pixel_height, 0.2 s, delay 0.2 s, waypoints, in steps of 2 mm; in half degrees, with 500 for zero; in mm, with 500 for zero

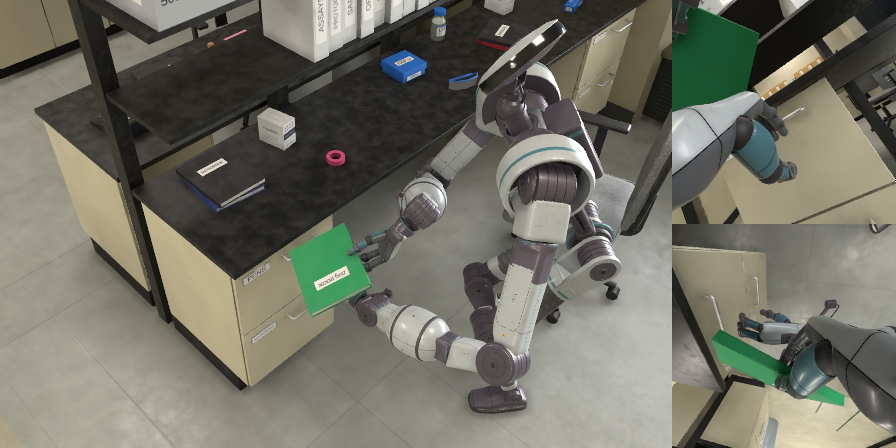R 45 1507 1441, -95 14 -28, 14 99 3, 15, tips 21 40 153, 29 75 154, 6 77 153. L -48 1693 1538, -56 59 58, 42 80 -42, 53, tips 22 -21 153, 30 -94 155, 6 -95 154. Camera 2319, 0 69 72, 100 1 0

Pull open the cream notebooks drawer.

R352263387500500502485t503535485i500480492m500493498 L323281293501500502499t500500500i500500500
